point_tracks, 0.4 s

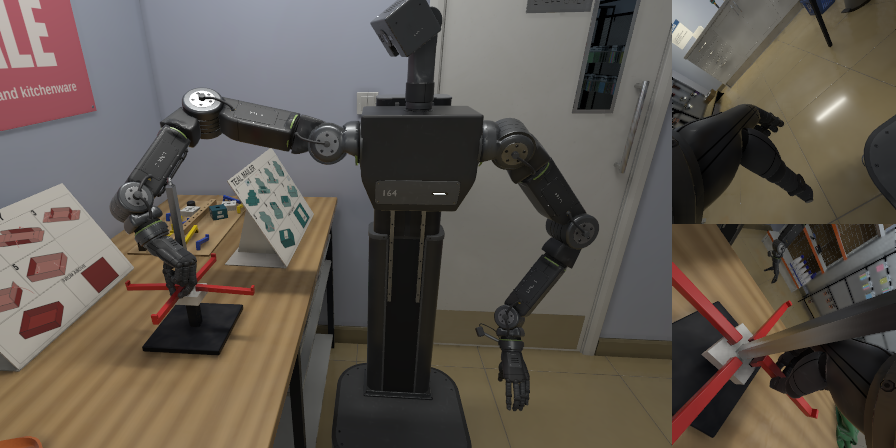R -325 139 833, -9 99 15, 99 10 -6, 8, tips 13 28 105, 18 48 105, 3 47 105, -8 34 55, -18 33 50. L 464 459 1100, 2 92 40, 9 -39 91, 81, tips 13 10 103, 18 -89 104, 3 -90 105, -11 -90 102, -24 -88 86. Base. Camera 1386, -2 -92 -39
0: (180.0, 233.2, 0.815)
1: (171.7, 289.5, 0.834)
2: (184.6, 290.9, 0.832)
3: (0.013, 0.028, 0.105)
4: (0.018, 0.048, 0.105)
5: (0.003, 0.047, 0.105)
6: (-0.008, 0.034, 0.055)
7: (-0.018, 0.033, 0.050)
10: (511.5, 356.5, 1.053)
11: (499.4, 377.3, 1.146)
12: (510.3, 405.9, 1.054)
13: (0.013, 0.010, 0.103)
14: (0.018, -0.089, 0.104)
15: (0.003, -0.090, 0.105)
16: (-0.011, -0.090, 0.102)
17: (-0.024, -0.088, 0.086)
base: (0.000, 0.000, 0.000)

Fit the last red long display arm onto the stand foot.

0: (180.4, 235.1, 0.818)
1: (173.9, 291.2, 0.836)
2: (183.2, 292.3, 0.835)
3: (0.013, 0.040, 0.101)
4: (0.018, 0.041, 0.103)
5: (0.004, 0.043, 0.103)
6: (-0.008, 0.034, 0.056)
7: (-0.018, 0.033, 0.051)
10: (511.5, 356.5, 1.053)
11: (499.4, 377.3, 1.146)
12: (510.3, 406.0, 1.054)
